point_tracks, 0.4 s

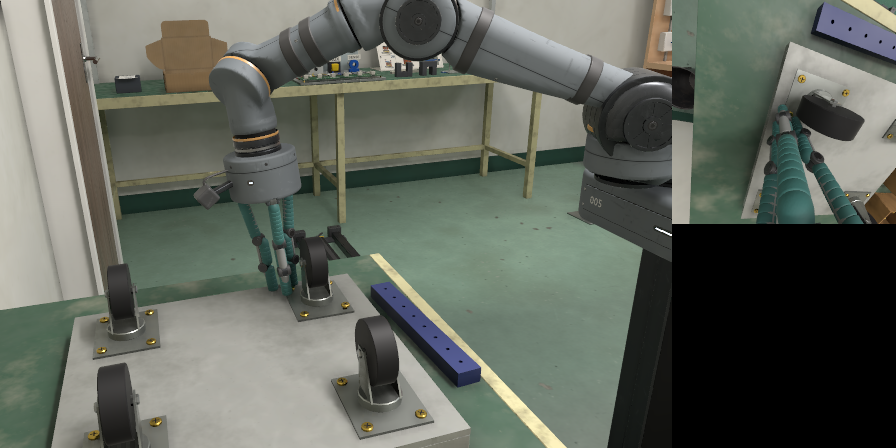R -78 85 872, 14 93 33, 97 -6 -24, 20. Base. Camera 1215, -2 -93 -36
0: (267.9, 204.2, 0.832)
1: (269.8, 281.1, 0.876)
2: (295.1, 280.1, 0.867)
base: (0.000, 0.000, 0.000)

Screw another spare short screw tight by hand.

0: (269.7, 208.9, 0.813)
1: (271.8, 288.4, 0.854)
2: (295.1, 278.3, 0.872)
